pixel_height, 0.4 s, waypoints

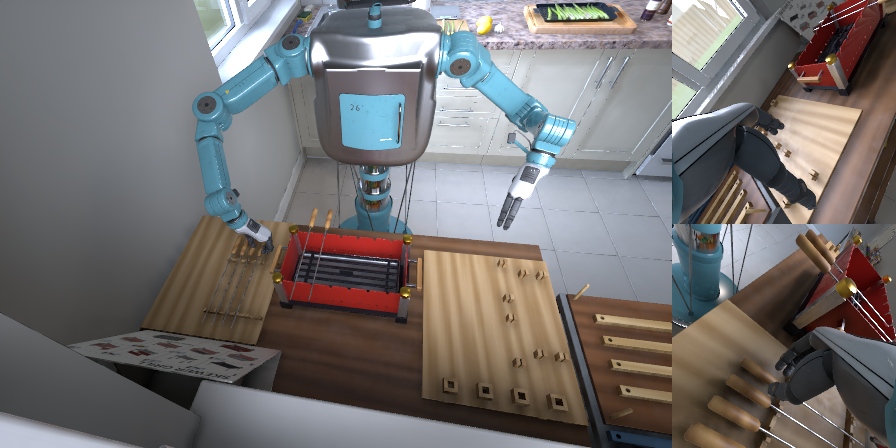R -320 861 649, -25 97 6, 94 26 -23, 21, tips 15 29 125, 21 64 126, 4 65 126. L 421 704 615, 0 100 0, 56 0 83, 96, tips 15 13 123, 21 -104 125, 4 -106 125. Base. Camera 921, -6 76 64, 100 8 0

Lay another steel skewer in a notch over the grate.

R260250034500500500498t500502500i500498500m500498500 L508209218500500500500t500501499i501498499m501500499 B500500500
